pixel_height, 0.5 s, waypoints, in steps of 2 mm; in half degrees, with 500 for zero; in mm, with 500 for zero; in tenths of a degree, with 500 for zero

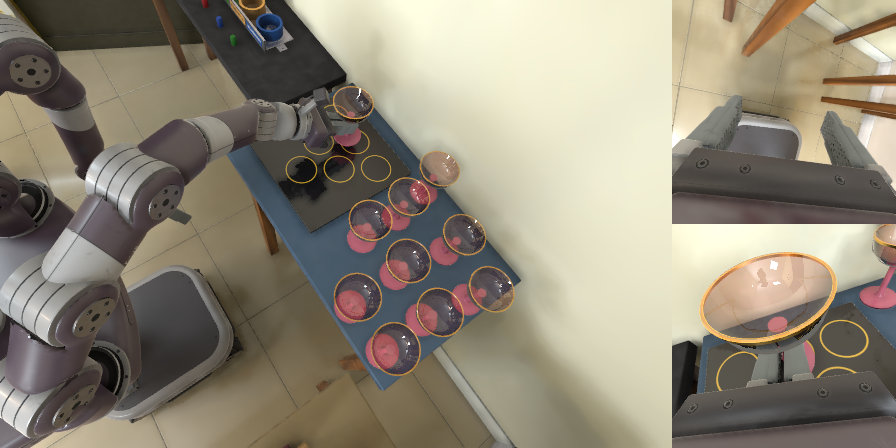R 88 635 508, 83 43 35, 39 0 -92, 9. L -349 888 399, 52 85 -5, 57 -39 -72, 94. Base. Camera 1515, 8 92 38, 100 -9 0

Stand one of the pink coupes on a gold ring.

R357129427500500500497 L177207314 B500500500
